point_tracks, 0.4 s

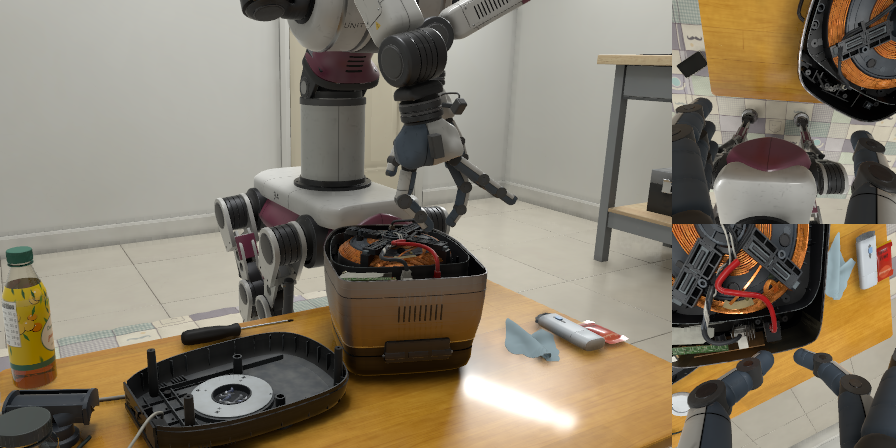R 151 -8 933, 20 94 28, 97 -23 8, 18, tips 0 -19 145, 23 103 129, 0 17 146, -23 103 129. L 170 -112 1210, -1 97 26, -88 12 -45, 126, tips 0 76 145, 23 -74 147, 0 -74 147, -23 -74 147. Camera 477, 1 -97 -26
0: (424.8, 137.5, 0.899)
1: (425.7, 220.3, 0.932)
2: (450.5, 214.2, 0.935)
3: (0.000, -0.019, 0.145)
4: (0.023, 0.103, 0.129)
5: (0.000, 0.017, 0.146)
6: (-0.023, 0.103, 0.129)
10: (426.9, 99.9, 1.179)
11: (391.9, 166.9, 1.176)
12: (454.9, 161.2, 1.243)
13: (0.000, 0.076, 0.145)
14: (0.023, -0.074, 0.147)
15: (0.000, -0.074, 0.147)
16: (-0.023, -0.074, 0.147)

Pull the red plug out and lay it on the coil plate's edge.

0: (422.7, 167.7, 0.912)
1: (423.3, 248.4, 0.945)
2: (448.3, 242.1, 0.948)
5: (0.000, 0.017, 0.147)
10: (427.0, 100.6, 1.179)
11: (391.9, 167.6, 1.177)
12: (454.9, 161.9, 1.243)
